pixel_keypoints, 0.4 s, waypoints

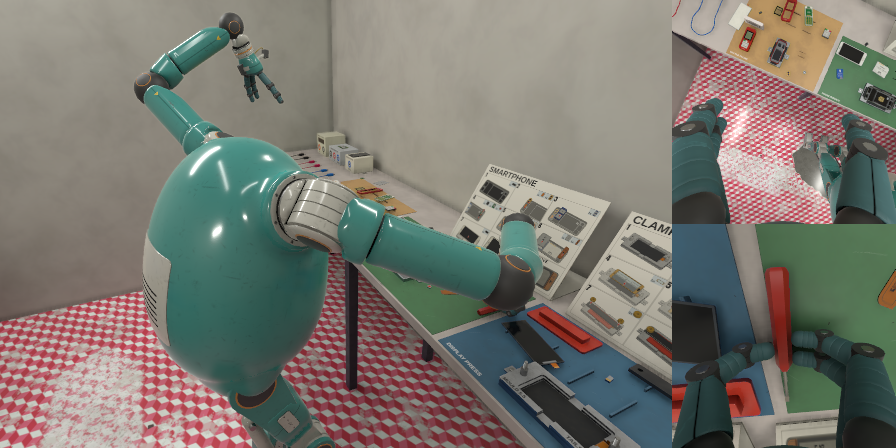R 428 221 1001, 1 90 43, -34 -40 85, 16, tips 0 -18 130, 12 15 131, -12 15 131. L -235 -424 1288, 32 70 64, 70 28 -66, 126, tips 0 75 145, 12 -74 147, -12 -74 147. Base. Camera 626, -2 -91 -42

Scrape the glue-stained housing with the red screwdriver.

R670567500665630506659623493t500505497i500496498m500496498 L413259500 B500500500
